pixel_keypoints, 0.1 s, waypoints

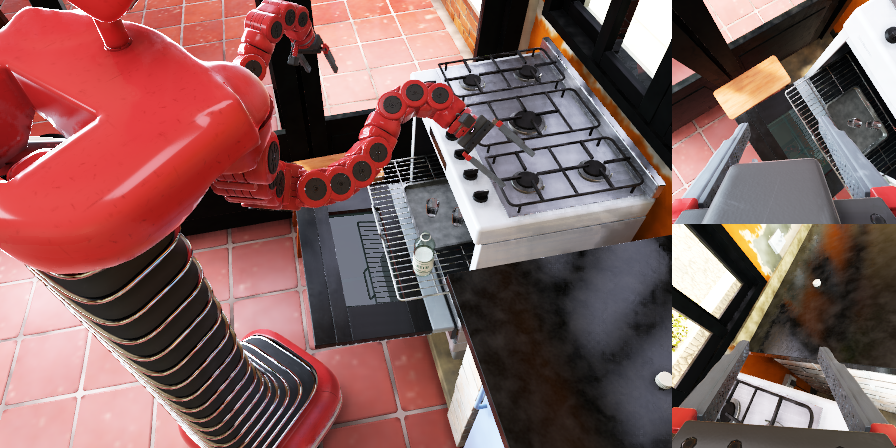R 407 -128 1145, 75 66 -8, -62 73 26, 80. L -45 -478 1547, 31 32 90, 92 12 -37, 80. Camera 1428, -8 -63 -78

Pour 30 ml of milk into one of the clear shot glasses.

R606361529660377542636429520 L458225515488257517459260514
